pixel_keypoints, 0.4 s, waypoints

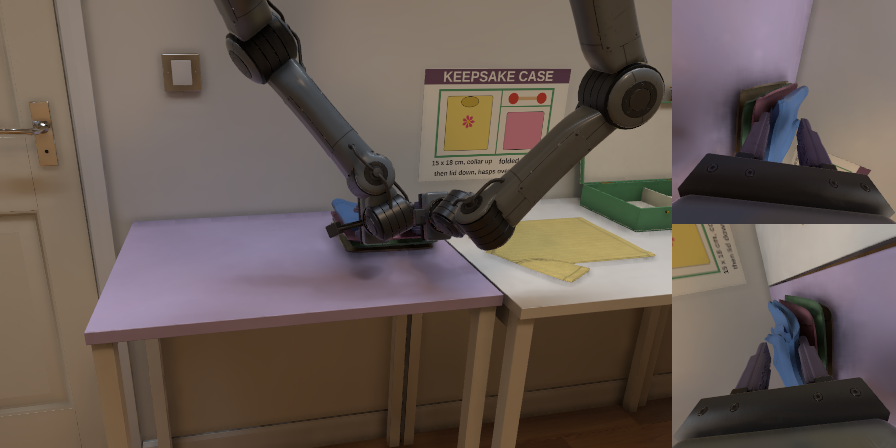R 181 -13 1176, -18 3 98, 6 100 -2, 40. L 55 -6 1153, -19 3 98, -6 -100 2, 39. Base. Camera 455, 1 -94 -33

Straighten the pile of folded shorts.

R604488489582469490584515490 L540493488525474490526519489 B500500500
